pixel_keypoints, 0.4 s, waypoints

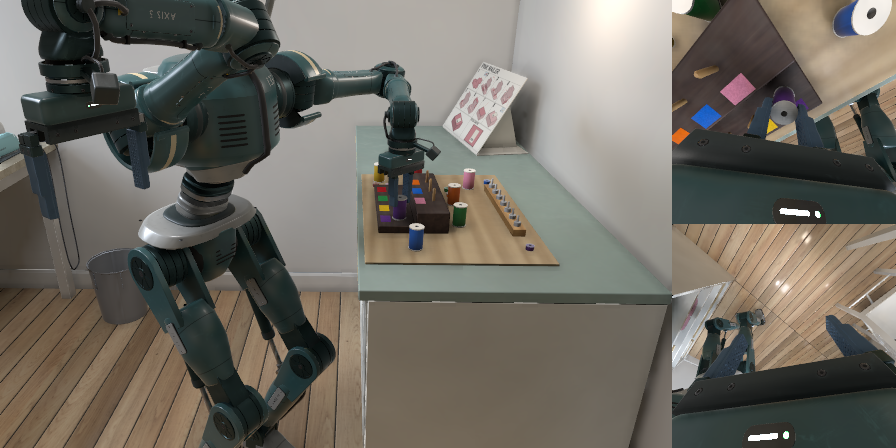R -283 -38 661, 0 92 40, -59 33 -74, 110. L 156 -60 1356, 1 92 40, -78 25 -57, 33. Base. Camera 568, 0 -92 -40

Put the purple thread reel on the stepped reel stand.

R244299500 L564392501556467502569460499 B500500501
